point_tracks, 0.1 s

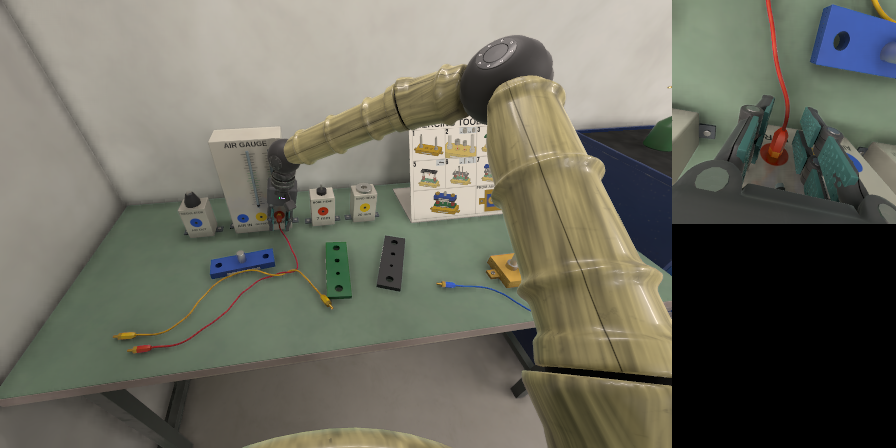R -174 -8 869, -20 71 68, -97 -4 -23, 34. Base. Camera 622, 0 -77 -64
0: (281.1, 189.8, 0.788)
1: (287.3, 220.8, 0.876)
2: (269.6, 220.0, 0.863)
base: (0.000, 0.000, 0.000)

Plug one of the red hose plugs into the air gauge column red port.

0: (280.6, 189.1, 0.782)
1: (287.0, 220.4, 0.870)
2: (269.2, 219.7, 0.857)
